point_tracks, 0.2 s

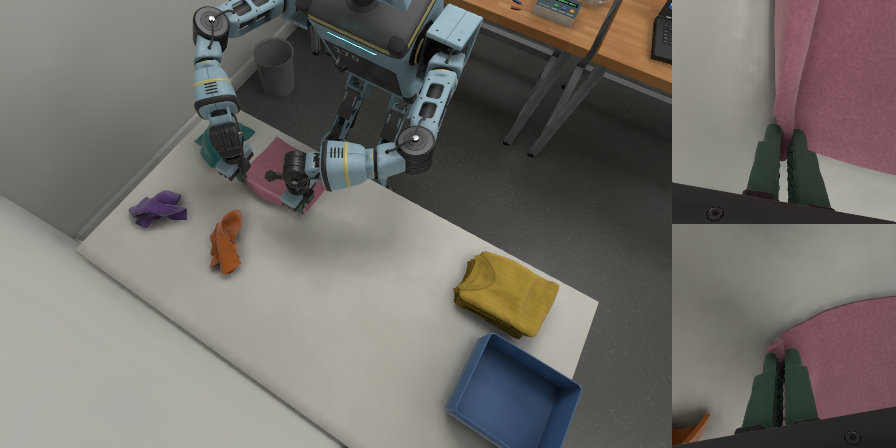R -300 -150 1227, -1 41 91, 53 -77 35, 4. L -110 -53 1192, -3 45 89, 52 -76 40, 8. Base. Camera 1898, 1 -41 -91
0: (232.1, 154.8, 1.117)
1: (238.8, 179.0, 1.223)
2: (243.4, 173.4, 1.231)
10: (297.2, 185.3, 1.085)
11: (302.1, 202.8, 1.197)
12: (297.1, 209.4, 1.186)
base: (0.000, 0.000, 0.000)

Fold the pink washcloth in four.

0: (234.2, 148.2, 1.110)
1: (240.0, 173.7, 1.214)
2: (243.9, 169.3, 1.222)
10: (299.7, 180.0, 1.078)
11: (303.3, 199.6, 1.189)
12: (298.9, 205.2, 1.178)
